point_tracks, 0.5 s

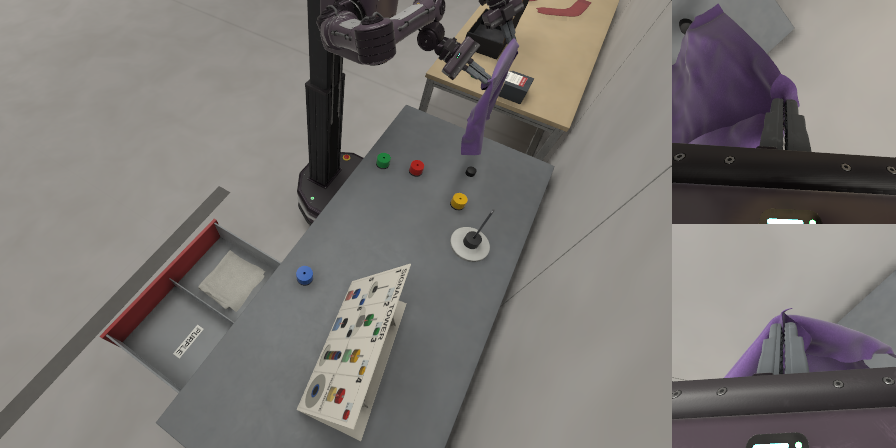R 451 -440 1094, 80 60 2, -58 76 30, 2. L 587 -614 1211, 52 70 48, 85 -49 -20, 2. Base. Camera 1937, 3 -53 -85
0: (453.0, 53.1, 1.091)
1: (487.0, 74.2, 1.090)
2: (481.7, 80.7, 1.097)
10: (499.4, 3.8, 1.154)
11: (513.5, 37.5, 1.209)
12: (507.3, 41.4, 1.214)
base: (0.000, 0.000, 0.000)

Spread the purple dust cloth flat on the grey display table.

0: (453.0, 53.0, 1.092)
1: (487.1, 73.9, 1.090)
2: (481.6, 80.7, 1.097)
10: (498.9, 3.7, 1.155)
11: (513.3, 37.2, 1.210)
12: (506.7, 41.4, 1.215)
